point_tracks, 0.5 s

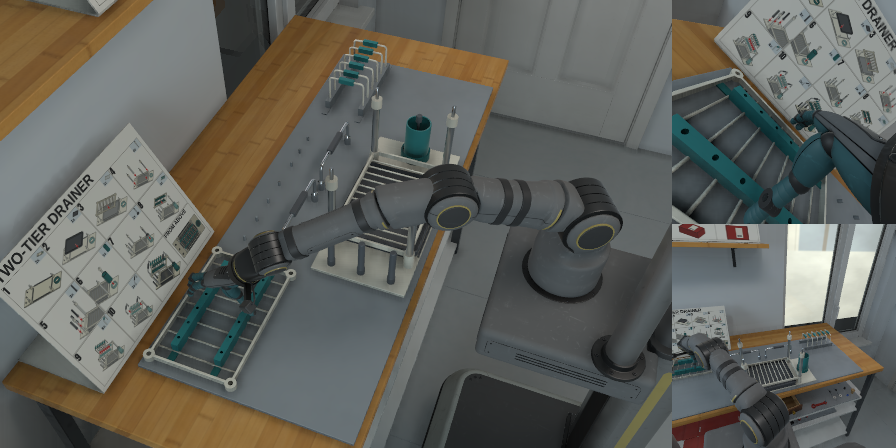R -220 153 1339, -2 67 75, -93 -29 23, 81, tips 13 -25 94, 18 104 95, 4 104 96. Base. Camera 1141, 0 -67 -74
0: (214.2, 263.8, 1.250)
1: (244.3, 310.9, 1.328)
2: (197.5, 294.6, 1.350)
3: (0.013, -0.025, 0.094)
4: (0.018, 0.104, 0.095)
5: (0.004, 0.104, 0.096)
base: (0.000, 0.000, 0.000)

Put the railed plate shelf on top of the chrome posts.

0: (216.2, 271.9, 1.268)
1: (245.8, 317.9, 1.346)
2: (199.6, 301.7, 1.368)
